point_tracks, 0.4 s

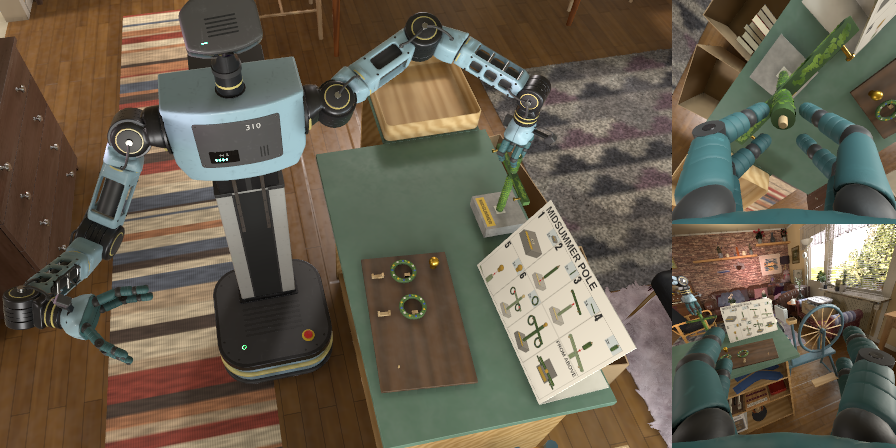R -392 194 1123, 99 14 -3, -14 86 -49, 112, tips 19 -66 131, 19 66 131, -19 66 131, -19 -66 131. L 480 -186 1578, 1 59 81, -62 64 -46, 28, tips 19 22 131, 19 -22 131, -19 -22 131, -19 21 131. Base. Camera 1444, -1 -59 -81
0: (72.4, 313.9, 1.126)
1: (143.1, 291.7, 1.155)
2: (122.2, 356.0, 1.090)
3: (0.019, -0.066, 0.131)
4: (0.019, 0.066, 0.131)
5: (-0.019, 0.066, 0.131)
6: (-0.019, -0.066, 0.131)
10: (522.3, 122.5, 1.480)
11: (507.0, 159.8, 1.567)
12: (515.4, 149.4, 1.588)
13: (0.019, 0.022, 0.131)
14: (0.019, -0.022, 0.131)
15: (-0.019, -0.022, 0.131)
16: (-0.019, 0.021, 0.131)
base: (0.000, 0.000, 0.000)

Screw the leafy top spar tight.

0: (72.6, 314.0, 1.126)
1: (143.3, 291.8, 1.155)
2: (122.4, 356.1, 1.090)
10: (522.8, 127.9, 1.469)
11: (516.4, 165.8, 1.554)
12: (506.6, 153.8, 1.580)
15: (-0.019, -0.021, 0.131)
